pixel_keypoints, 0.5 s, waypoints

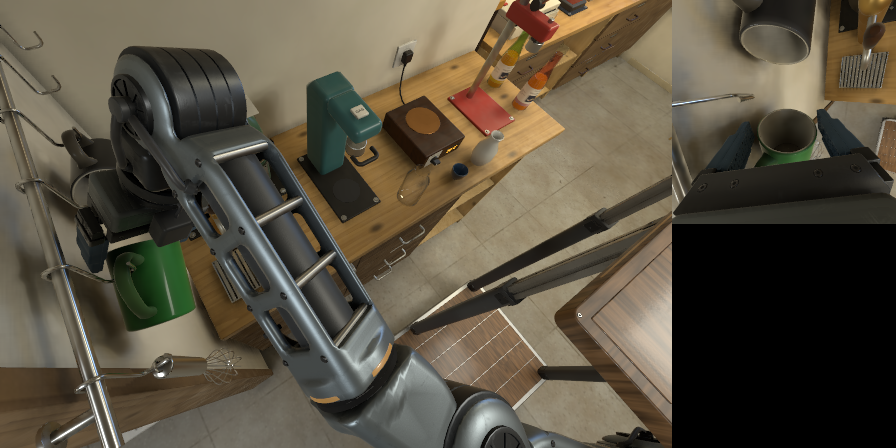R -238 22 374, -56 50 66, 60 -30 74, 88. Camera 1749, 8 -43 -90

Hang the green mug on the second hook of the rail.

R350414387252497403360457431
